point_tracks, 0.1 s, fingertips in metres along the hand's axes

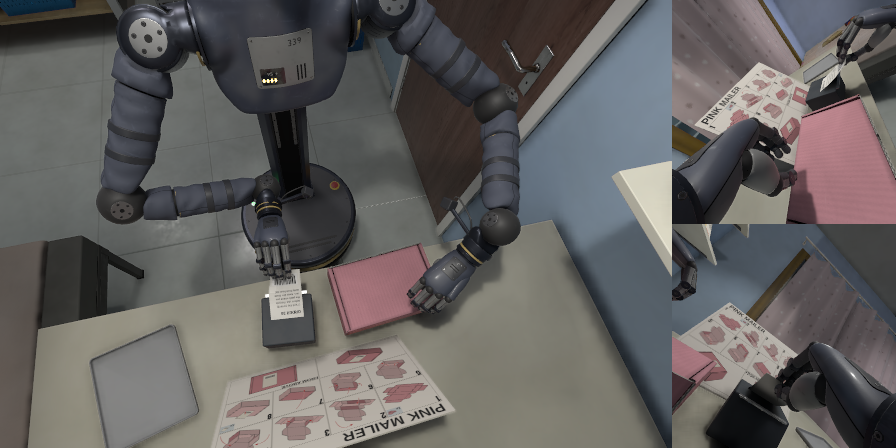R -116 112 809, 16 98 14, 14 12 -98, 0, tips 15 41 123, 21 52 125, 4 52 125, -12 48 121, -28 49 110. L 187 150 789, -24 54 81, 71 -47 53, 25, tips 15 -27 125, 21 -66 125, 4 -67 125, -12 -68 121, -27 -70 109. Base. Camera 1739, 4 -39 -92
0: (274.9, 220.7, 0.792)
1: (284.6, 270.7, 0.819)
2: (284.6, 272.9, 0.799)
3 thumb: (0.015, 0.041, 0.123)
4 index: (0.021, 0.052, 0.125)
5 middle: (0.004, 0.052, 0.125)
6 ring: (-0.012, 0.048, 0.121)
7 little: (-0.028, 0.049, 0.110)
10: (444.7, 266.3, 0.693)
11: (424.1, 284.3, 0.801)
12: (412.5, 295.7, 0.778)
13 thumb: (0.015, -0.027, 0.125)
14 index: (0.021, -0.066, 0.125)
15 middle: (0.004, -0.067, 0.125)
16 ring: (-0.012, -0.068, 0.121)
17 little: (-0.027, -0.070, 0.109)
base: (0.000, 0.000, 0.000)

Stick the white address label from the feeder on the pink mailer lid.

0: (274.9, 206.3, 0.770)
1: (284.9, 258.1, 0.796)
2: (284.9, 260.1, 0.777)
3 thumb: (0.017, 0.054, 0.119)
4 index: (0.020, 0.043, 0.122)
5 middle: (0.004, 0.047, 0.123)
6 ring: (-0.012, 0.049, 0.120)
10: (444.8, 266.4, 0.692)
11: (424.2, 284.5, 0.801)
12: (412.6, 295.8, 0.777)
14 index: (0.021, -0.067, 0.126)
16 ring: (-0.013, -0.068, 0.121)
17 little: (-0.027, -0.069, 0.109)
